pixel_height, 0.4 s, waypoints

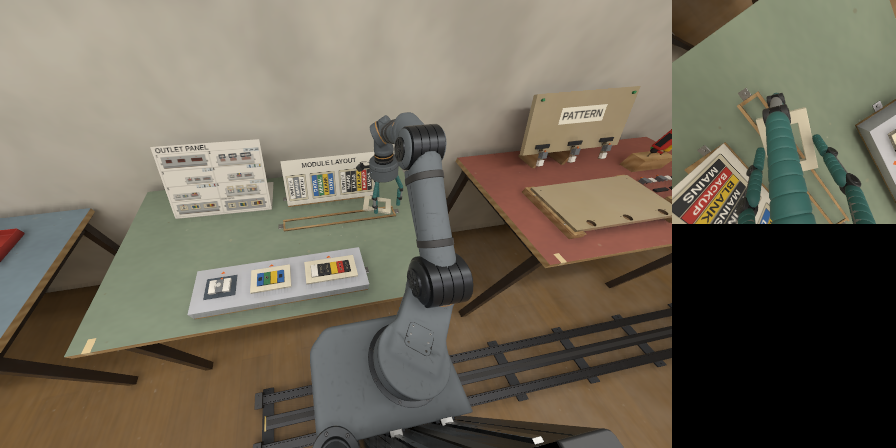R 194 654 634, 15 98 -8, 33 -13 -94, 95. Base. Camera 762, 0 78 63, 100 0 0

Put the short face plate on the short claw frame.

R353216109501491499495 B500500500
